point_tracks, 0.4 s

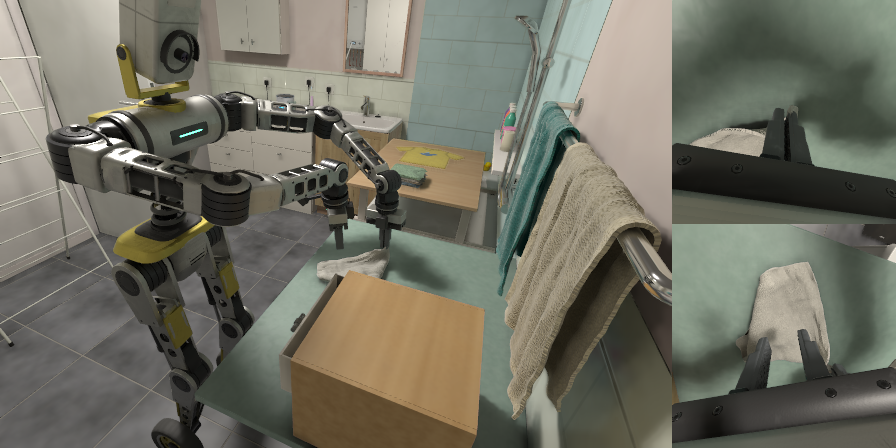R 9 45 953, 8 82 57, -9 -56 82, 32. L 154 63 1082, 3 88 48, 87 21 -44, 3. Base. Camera 1466, 4 -87 -50
0: (334.7, 202.4, 0.885)
1: (339.0, 245.1, 0.932)
2: (337.2, 233.8, 0.975)
10: (385.5, 208.8, 1.024)
11: (387.2, 243.9, 1.077)
12: (380.5, 242.2, 1.087)
base: (0.000, 0.000, 0.000)

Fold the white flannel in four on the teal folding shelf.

0: (327.5, 194.4, 0.912)
1: (334.1, 236.7, 0.955)
2: (327.1, 227.7, 0.996)
10: (385.5, 208.8, 1.024)
11: (387.3, 243.9, 1.077)
12: (380.4, 242.1, 1.087)
